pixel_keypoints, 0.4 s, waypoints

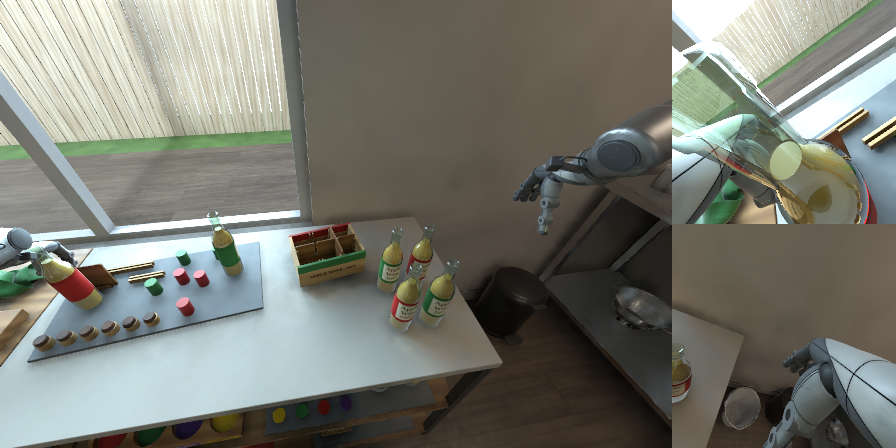R 439 -29 581, 0 76 64, 22 -63 75, 104, tips 9 -10 133, 25 112 135, 7 113 135, -11 113 131. L -785 143 744, 0 76 65, 26 63 -74, 23, tips 15 -31 134, 25 -71 135, 7 -70 135, -11 -44 72. Base. Camera 1487, 0 -76 -65

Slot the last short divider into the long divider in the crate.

R721407500702506500682457500t500500500i500500500r500500500 L199528501229575513232567490t502484499i500511499m499513497r500501500 B500500500
